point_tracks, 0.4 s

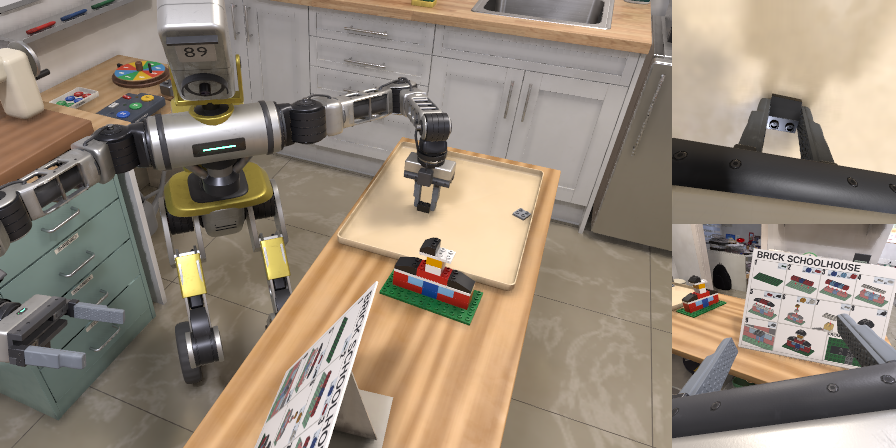R -334 158 780, 99 12 -3, -7 32 -95, 110. L 220 -52 1370, -1 79 61, 91 26 -33, 30. Base. Camera 818, 1 -79 -61
0: (12.9, 324.4, 0.784)
1: (116.7, 313.6, 0.842)
2: (72.5, 361.1, 0.719)
10: (429.8, 160.1, 1.296)
11: (434.3, 204.5, 1.361)
12: (414.6, 199.5, 1.378)
base: (0.000, 0.000, 0.000)

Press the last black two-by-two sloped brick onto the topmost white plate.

0: (12.7, 324.4, 0.784)
1: (116.6, 313.6, 0.842)
2: (72.3, 361.1, 0.719)
10: (433.1, 150.7, 1.254)
11: (431.3, 195.8, 1.324)
12: (423.4, 193.2, 1.332)
